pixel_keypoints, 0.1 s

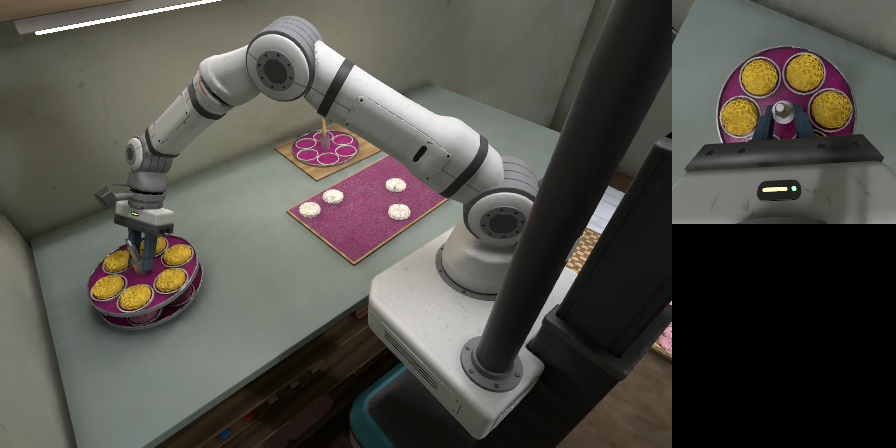R -409 79 803, -18 96 20, -92 -24 31, 27. Base. Camera 1469, -4 -74 -67

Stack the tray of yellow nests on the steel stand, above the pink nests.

R310473500309557505302553495
